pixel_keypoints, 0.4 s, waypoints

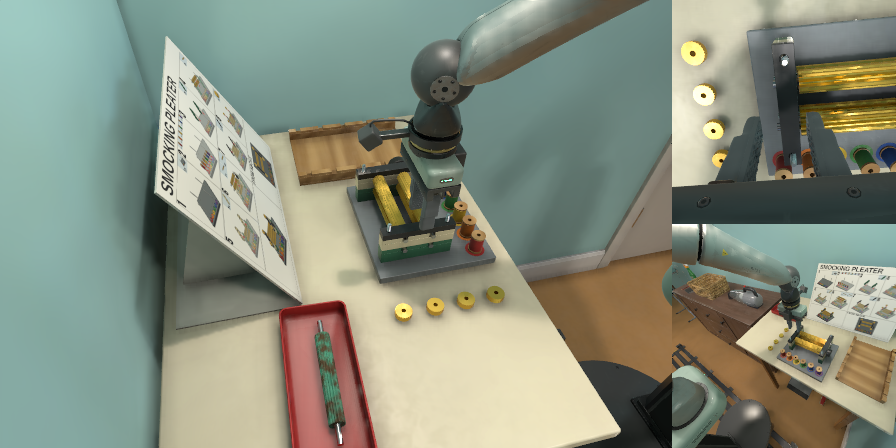R 129 -19 715, 1 71 71, -22 -69 69, 35. Camera 612, -1 -71 -71

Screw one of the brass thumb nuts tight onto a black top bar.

R614444430607561437594519441
